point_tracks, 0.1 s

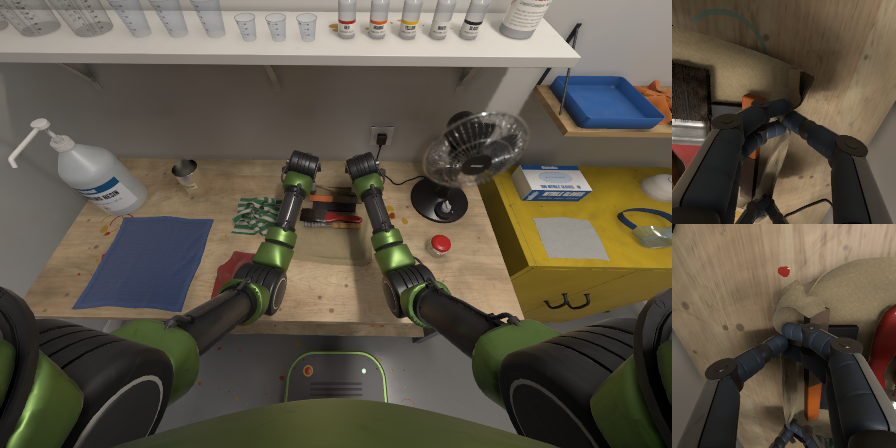R 76 -133 941, 0 39 92, -4 92 -39, 0, tips 0 -5 142, 12 7 145, -12 5 144. L -92 -139 945, 0 39 92, -3 -92 39, 0, tips 0 8 142, 12 -3 145, -12 -4 143. Base. Head 0 58. Camera 1677, 0 -53 -85
0: (358.3, 167.8, 0.830)
1: (355.7, 184.6, 0.945)
2: (355.7, 189.3, 0.937)
3: (0.000, -0.005, 0.142)
4: (0.012, 0.007, 0.145)
5: (-0.012, 0.005, 0.144)
10: (306.9, 166.1, 0.834)
11: (310.3, 183.0, 0.948)
12: (310.2, 187.6, 0.941)
13: (0.000, 0.008, 0.142)
14: (0.012, -0.003, 0.145)
15: (-0.012, -0.004, 0.143)
base: (0.000, 0.000, 0.000)
head: (0.001, 1.013)

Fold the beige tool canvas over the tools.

0: (357.8, 166.9, 0.849)
1: (355.3, 182.4, 0.965)
2: (355.2, 187.1, 0.958)
3: (0.000, 0.015, 0.131)
4: (0.012, -0.011, 0.136)
5: (-0.012, -0.011, 0.136)
10: (307.4, 165.5, 0.852)
11: (310.7, 181.2, 0.967)
12: (310.7, 185.8, 0.960)
13: (0.000, -0.016, 0.127)
14: (0.012, 0.020, 0.132)
15: (-0.012, 0.011, 0.135)
